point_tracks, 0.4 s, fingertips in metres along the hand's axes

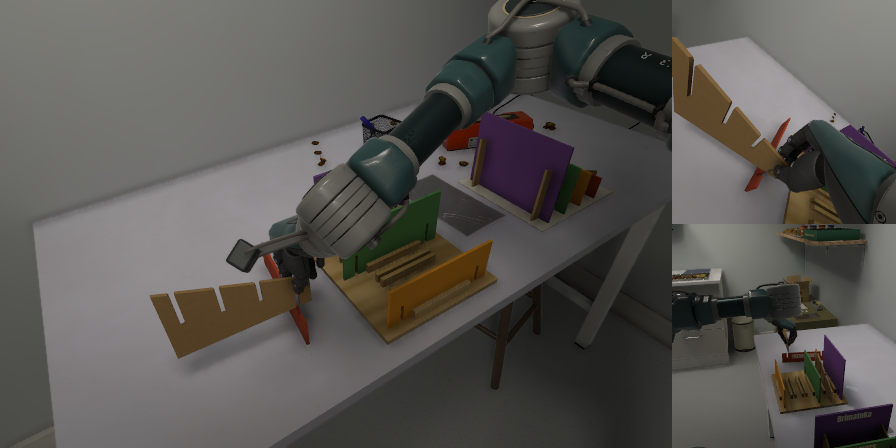R -57 82 603, 1 76 65, -51 -56 65, 0, tips 15 39 124, 22 54 126, 4 54 126, -13 48 122, -28 51 109. Base. Camera 544, -4 -79 -61
0: (288.0, 215.8, 0.525)
1: (298.0, 285.3, 0.596)
2: (291.6, 276.0, 0.610)
3 thumb: (0.015, 0.039, 0.124)
4 index: (0.022, 0.054, 0.126)
5 middle: (0.004, 0.054, 0.126)
6 ring: (-0.013, 0.048, 0.122)
7 little: (-0.028, 0.051, 0.109)
base: (0.000, 0.000, 0.000)

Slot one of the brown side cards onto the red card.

0: (289.8, 223.1, 0.529)
1: (298.6, 290.7, 0.602)
2: (293.0, 281.2, 0.615)
3 thumb: (0.017, 0.051, 0.120)
4 index: (0.021, 0.046, 0.123)
5 middle: (0.005, 0.050, 0.124)
6 ring: (-0.013, 0.049, 0.122)
